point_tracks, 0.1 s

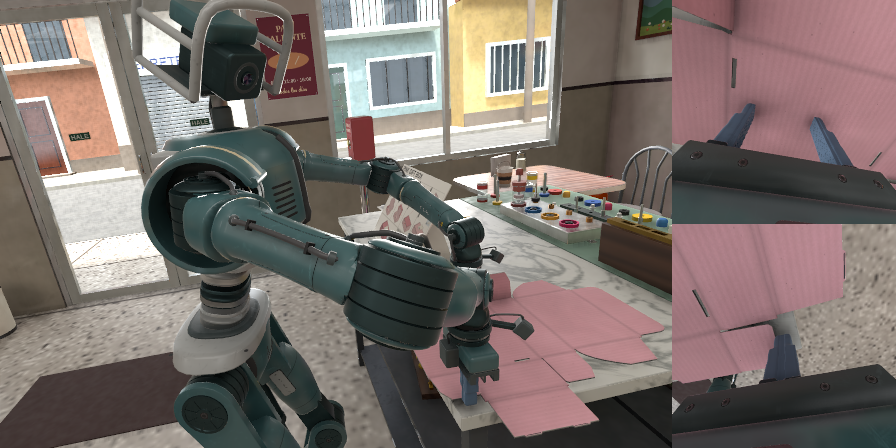R 229 296 670, 11 94 31, 12 30 -95, 0. L 306 217 911, 12 95 30, 13 29 -95, 74. Base. Camera 530, -11 -95 -30
0: (467.8, 335.4, 0.633)
1: (465.8, 390.9, 0.680)
2: (470.9, 399.3, 0.661)
10: (465.2, 268.9, 0.875)
11: (475.6, 326.5, 0.867)
12: (457.5, 305.8, 0.956)
base: (0.000, 0.000, 0.000)

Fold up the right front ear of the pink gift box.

0: (466.8, 324.0, 0.634)
1: (464.5, 379.8, 0.682)
2: (469.7, 388.0, 0.662)
10: (464.5, 273.3, 0.881)
11: (474.8, 330.6, 0.872)
12: (456.7, 310.0, 0.961)
